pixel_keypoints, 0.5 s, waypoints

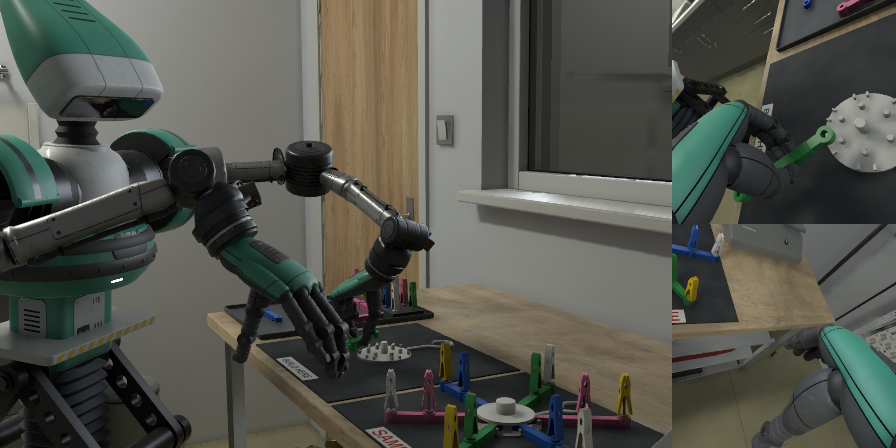R -51 146 865, 2 99 13, 93 3 -35, 96, tips 15 -12 123, 21 106 124, 4 106 125, -13 107 122, -28 104 102. L 41 202 1413, 1 99 11, 80 6 -59, 10, tips 16 -35 124, 23 -60 125, 6 -60 125, -10 -43 56, -22 -42 51. Base. Camera 441, -2 -99 -13

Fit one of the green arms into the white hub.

R450536500 L520575501526675503517672499t500494498i500503499m500504498r500500500l500500500 B500500500
